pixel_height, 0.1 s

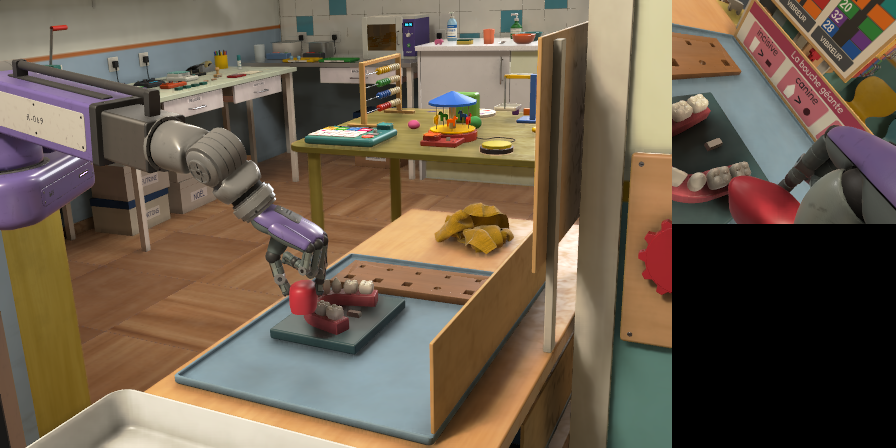R -67 428 1072, 0 100 -1, 99 0 -12, 14, tips 14 21 122, 15 68 123, 7 32 71, -8 28 65, -16 31 56. Base. Camera 539, -1 30 95, 100 5 0

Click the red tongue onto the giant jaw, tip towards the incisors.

R312281112501480500486t505540482i507458482m500500500r500500500l500500501 B500500500
